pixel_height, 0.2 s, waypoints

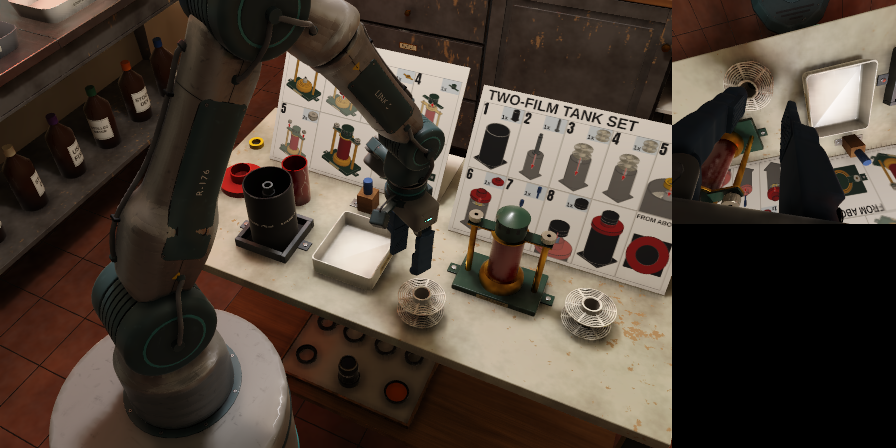R 77 818 765, -4 100 4, -55 -5 83, 46. Base. Camera 945, -3 70 71, 100 5 0

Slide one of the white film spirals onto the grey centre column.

R414265105500505499500 B500500500
